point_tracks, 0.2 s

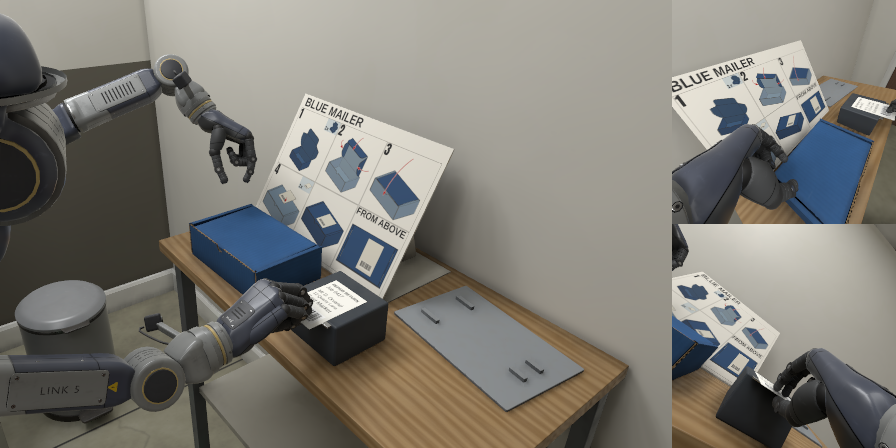R -57 133 868, 64 24 73, 43 -90 -9, 5, tips 15 35 124, 24 55 125, 6 55 125, -10 40 66, -21 39 60. L -199 -94 1141, 6 100 -3, -98 5 -16, 15, tips 15 -25 124, 15 -68 125, 6 -44 75, -10 -40 66, -21 -39 59. Base. Camera 1402, 4 -89 -46
0: (235.9, 300.4, 0.780)
1: (293.5, 318.8, 0.869)
2: (300.6, 304.2, 0.867)
3: (0.015, 0.035, 0.124)
4: (0.024, 0.055, 0.125)
5: (0.006, 0.055, 0.125)
6: (-0.010, 0.040, 0.066)
7: (-0.021, 0.039, 0.060)
10: (231.2, 115.1, 1.145)
11: (225.3, 175.7, 1.139)
12: (243.5, 175.0, 1.144)
13: (0.015, -0.025, 0.124)
14: (0.015, -0.068, 0.125)
15: (0.006, -0.044, 0.075)
16: (-0.010, -0.040, 0.066)
17: (-0.021, -0.039, 0.059)
base: (0.000, 0.000, 0.000)

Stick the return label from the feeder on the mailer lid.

0: (236.0, 300.3, 0.780)
1: (294.3, 317.4, 0.869)
2: (300.0, 305.6, 0.867)
3: (0.015, 0.038, 0.124)
4: (0.024, 0.051, 0.125)
5: (0.006, 0.051, 0.125)
10: (231.2, 115.1, 1.145)
11: (225.4, 175.7, 1.139)
12: (243.6, 175.0, 1.144)
15: (0.006, -0.044, 0.074)
